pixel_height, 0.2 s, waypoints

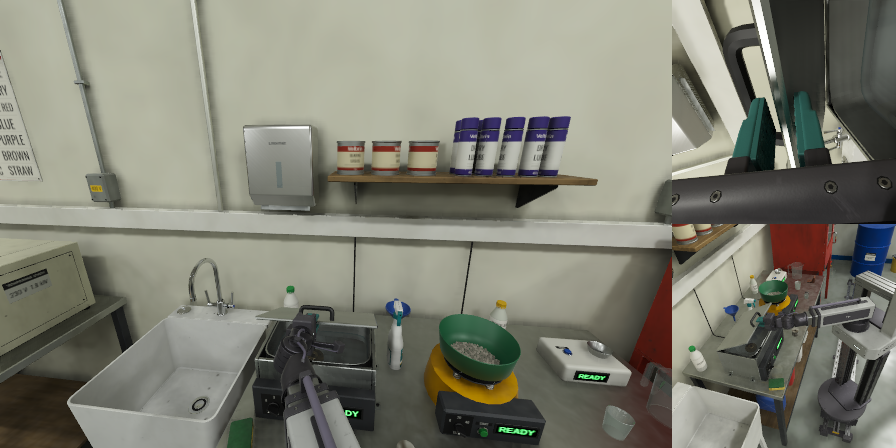R -73 500 652, 18 23 96, -1 97 -23, 19. Base. Camera 831, 0 28 96, 100 0 0

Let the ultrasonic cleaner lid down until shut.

R311320331500500500499 B500500500
